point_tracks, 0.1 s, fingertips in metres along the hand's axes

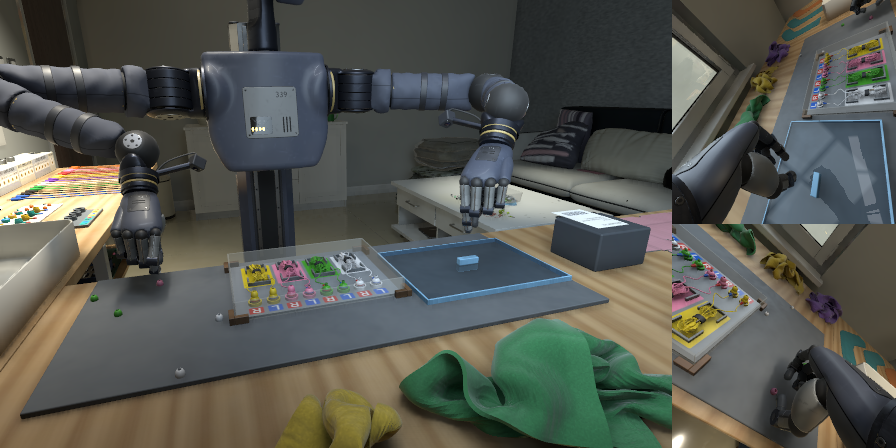R -311 81 711, 2 95 30, 30 28 -91, 12, tips 17 28 106, 17 66 108, 6 43 74, -10 40 66, -21 39 60. L 237 -2 714, 1 95 31, 54 -26 80, 7, tips 15 -31 125, 16 -63 126, 6 -43 74, -10 -40 66, -21 -39 59. Base. Camera 324, -2 -95 -30
0: (145.2, 202.9, 0.674)
1: (157.0, 266.2, 0.725)
2: (155.3, 273.4, 0.696)
3 thumb: (0.017, 0.028, 0.106)
4 index: (0.017, 0.066, 0.108)
5 middle: (0.006, 0.043, 0.074)
6 ring: (-0.010, 0.040, 0.066)
7 little: (-0.021, 0.039, 0.060)
10: (477.3, 152.7, 0.677)
11: (472.9, 219.7, 0.725)
12: (468.6, 223.8, 0.703)
13 thumb: (0.015, -0.031, 0.125)
14 index: (0.016, -0.063, 0.126)
15 middle: (0.006, -0.043, 0.074)
16 ring: (-0.010, -0.040, 0.066)
17 little: (-0.021, -0.039, 0.059)
base: (0.000, 0.000, 0.000)

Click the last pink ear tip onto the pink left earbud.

0: (145.4, 205.6, 0.676)
1: (157.1, 268.6, 0.727)
2: (155.3, 275.9, 0.697)
3 thumb: (0.017, 0.028, 0.107)
7 little: (-0.021, 0.039, 0.059)
10: (477.2, 152.6, 0.678)
11: (472.8, 219.7, 0.725)
12: (468.5, 223.7, 0.704)
13 thumb: (0.014, -0.031, 0.125)
14 index: (0.016, -0.062, 0.126)
15 middle: (0.007, -0.043, 0.073)
